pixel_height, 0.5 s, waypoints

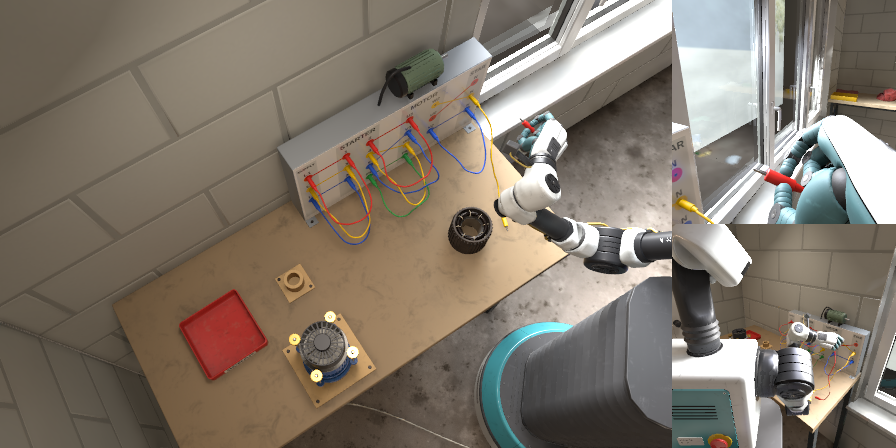R 397 1118 710, -18 68 71, 72 -40 57, 0, tips 17 35 106, 20 55 108, 7 45 63, -10 43 56, -22 42 51. Base. Camera 1418, -4 92 39, 100 5 0

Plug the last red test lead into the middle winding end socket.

R494124244467481549500t502511494i502489493m500500500r500500500l500500500 B500500500
